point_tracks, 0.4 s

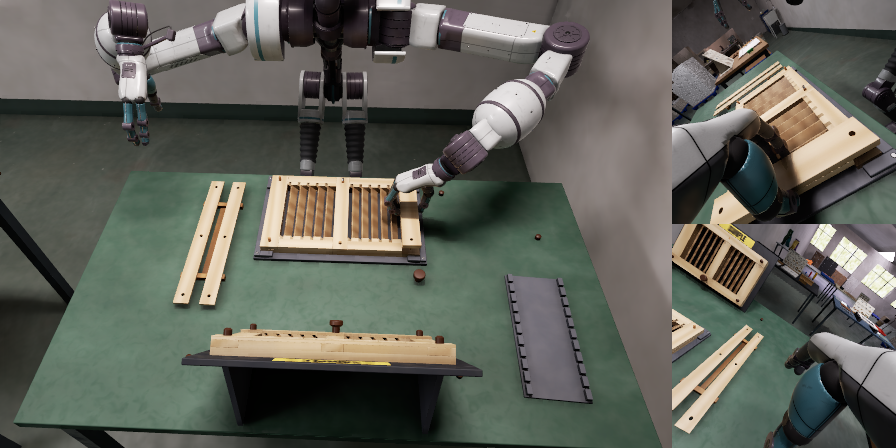R -497 -272 1247, 0 65 76, -4 76 -65, 119, tips 21 -14 152, 30 130 154, 6 130 155. L 208 -49 1345, 2 66 75, 100 1 -3, 44, tips 21 -24 153, 34 -89 154, 9 -89 154. Base. Camera 1055, 0 -65 -76
0: (133.9, 81.4, 1.156)
1: (156.1, 105.2, 1.292)
2: (140.5, 137.7, 1.202)
3: (0.021, -0.014, 0.152)
4: (0.030, 0.130, 0.154)
5: (0.006, 0.130, 0.155)
10: (412.1, 175.4, 1.254)
11: (418.8, 206.2, 1.343)
12: (396.3, 206.0, 1.346)
13: (0.021, -0.024, 0.153)
14: (0.034, -0.089, 0.154)
15: (0.009, -0.089, 0.154)
base: (0.000, 0.000, 0.000)

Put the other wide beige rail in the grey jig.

0: (133.9, 81.3, 1.155)
1: (156.1, 105.2, 1.292)
2: (140.5, 137.6, 1.202)
3: (0.021, -0.013, 0.152)
10: (413.8, 175.8, 1.256)
11: (417.3, 206.6, 1.346)
12: (400.0, 206.2, 1.347)
13: (0.023, -0.048, 0.148)
14: (0.033, -0.077, 0.152)
15: (0.008, -0.079, 0.151)
